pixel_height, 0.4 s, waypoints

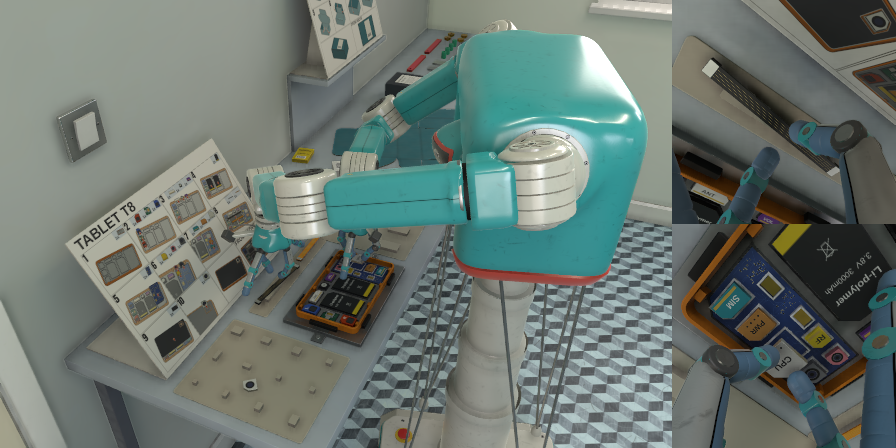R 38 791 1022, 0 100 0, -91 0 42, 13, tips 0 -14 123, 81 0 120, 0 13 122, -79 0 121. L -139 795 972, 1 100 0, -84 1 54, 15, tips 0 14 123, 96 0 109, 0 -14 123, -95 0 110. Base. Camera 837, -1 57 82, 100 1 0

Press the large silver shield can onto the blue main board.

R357254043500501500487t500508496i504500497m500488494r500500500 L275270041500500500500t500500500i500500500m500500500r498500498
